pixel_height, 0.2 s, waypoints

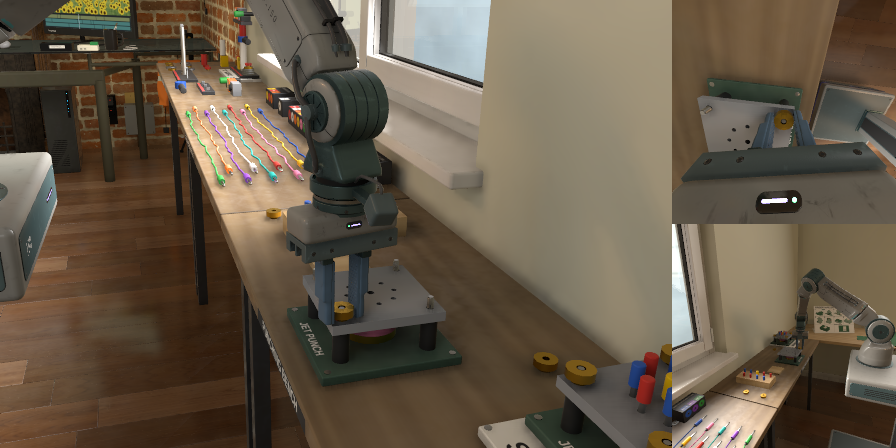R 12 350 665, 1 100 0, -88 0 -48, 27. Base. Camera 428, 1 35 94, 100 -2 0

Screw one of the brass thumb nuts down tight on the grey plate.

R340307077501555501473 B500500500
